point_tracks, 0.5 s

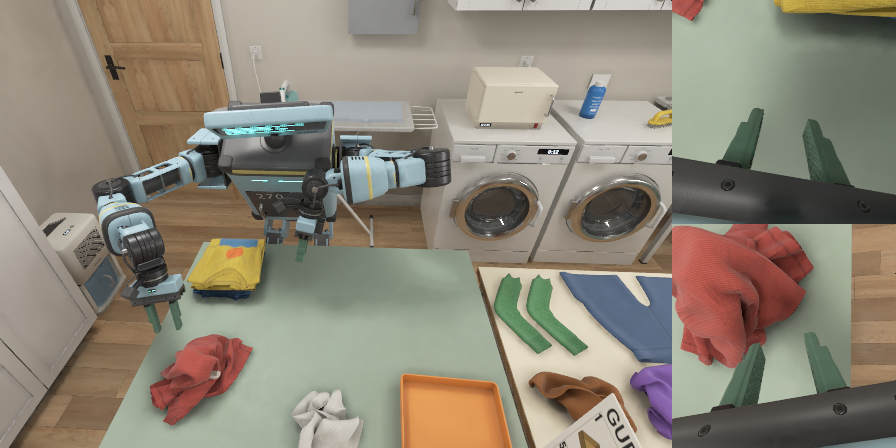R -410 247 924, 13 95 30, -99 15 -4, 40. L -98 82 1068, -22 89 40, 8 -39 92, 40. Base. Camera 869, -1 -78 -62
0: (153.5, 279.9, 0.888)
1: (179.2, 322.4, 0.925)
2: (154.4, 326.3, 0.923)
10: (308.3, 213.9, 1.020)
11: (302.0, 247.5, 1.096)
12: (298.5, 257.4, 1.041)
base: (0.000, 0.000, 0.000)

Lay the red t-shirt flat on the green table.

0: (147.8, 303.7, 0.876)
1: (171.6, 348.5, 0.904)
2: (148.4, 349.3, 0.912)
10: (308.3, 214.0, 1.020)
11: (302.1, 247.5, 1.096)
12: (298.5, 257.4, 1.041)
